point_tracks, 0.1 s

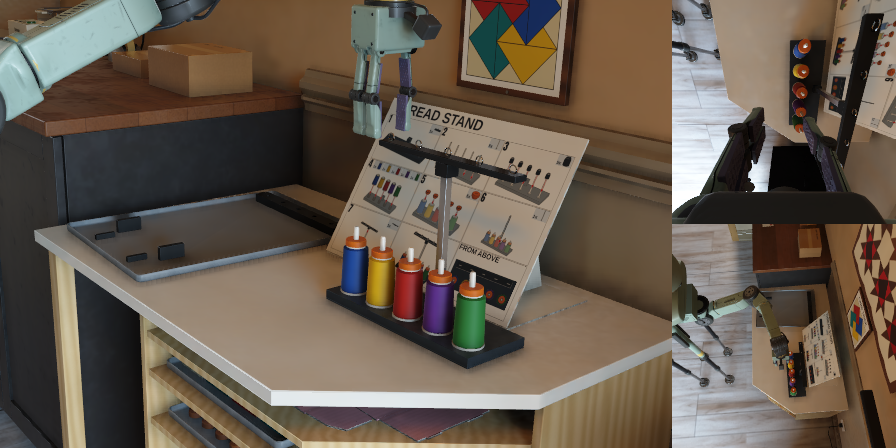R 65 -138 1203, -1 95 31, 79 -18 59, 50. Base. Camera 538, 2 -95 -30
0: (387.5, 25.6, 1.166)
1: (364.4, 121.5, 1.183)
2: (404.4, 115.5, 1.224)
base: (0.000, 0.000, 0.000)

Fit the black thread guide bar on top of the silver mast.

0: (373.7, 26.2, 1.152)
1: (349.7, 123.0, 1.167)
2: (390.6, 117.5, 1.209)
